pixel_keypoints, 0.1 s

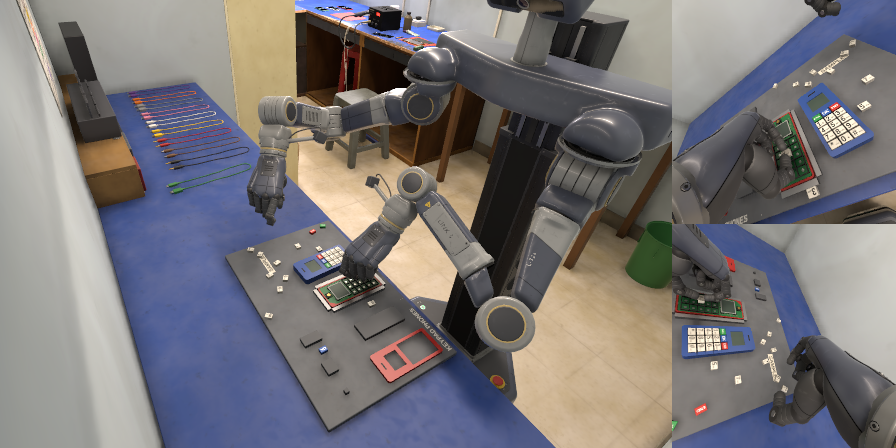R -138 -17 939, -4 79 61, -14 60 -79, 28, tips 16 17 107, 16 77 108, 6 44 74, -10 40 66, -22 39 60. L 51 114 895, -5 77 63, 81 -34 48, 0, tips 18 -35 106, 19 -56 108, 6 -44 64, -9 -41 57, -22 -41 52. Base. Camera 673, 4 -79 -61

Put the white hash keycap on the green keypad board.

R437421500442480497437496503t500500500i500500500m500500500r500500500l501500500 L533508521529565518525569522t500495498i501504498m500499498r499499499l500499499
